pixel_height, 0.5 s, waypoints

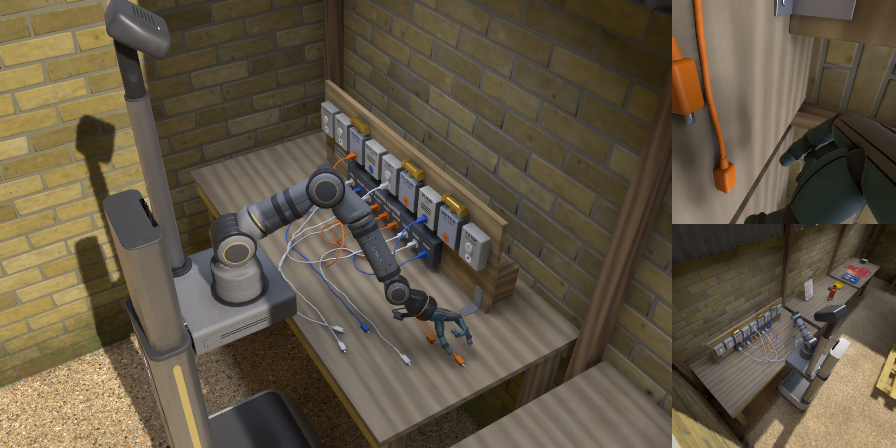R 298 1263 1067, 37 64 -67, 87 0 49, 33, tips 13 8 104, 13 71 105, 5 37 62. Base. Camera 1318, -1 63 78, 100 1 0

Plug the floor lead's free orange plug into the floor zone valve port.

R459348046500505500497t500504500i500497500m500500500 B500500500
